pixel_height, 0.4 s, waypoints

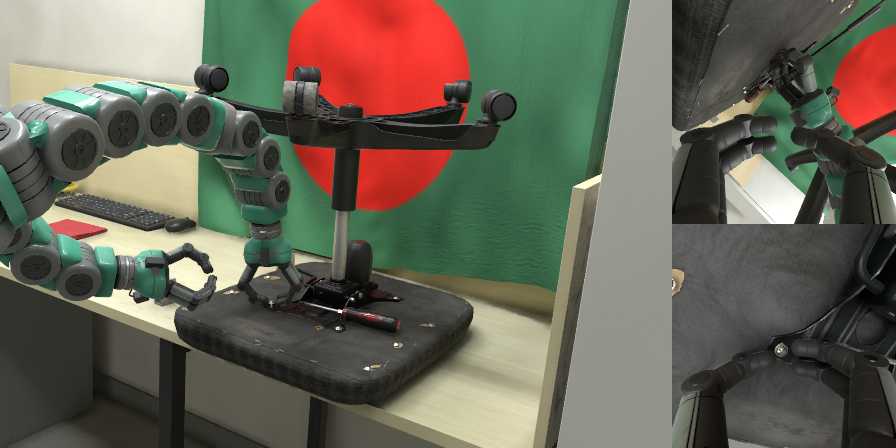R -89 517 1354, 12 99 9, 99 -11 -7, 14, tips 0 -16 129, 12 15 131, -12 15 130. L -193 434 1261, 89 13 44, -27 -63 73, 12, tips 0 15 129, 12 -14 130, -12 -14 130. Camera 591, 2 25 97, 100 -7 0

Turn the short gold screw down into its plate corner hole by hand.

R274303075487391491501t500500500i500500500m500500500 L213275157500500500499t500500500i500501500m500500500
